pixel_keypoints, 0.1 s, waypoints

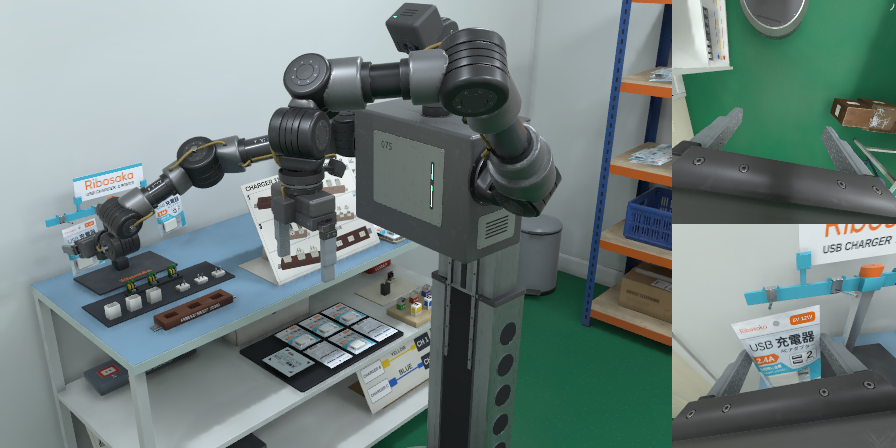R -673 47 1874, -69 1 72, 67 -36 65, 93. L -49 58 1114, 2 93 38, 61 29 -74, 110. Base. Camera 1703, -2 -93 -38

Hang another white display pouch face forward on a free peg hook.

R267525500229536501265514499 L466446500 B500500501
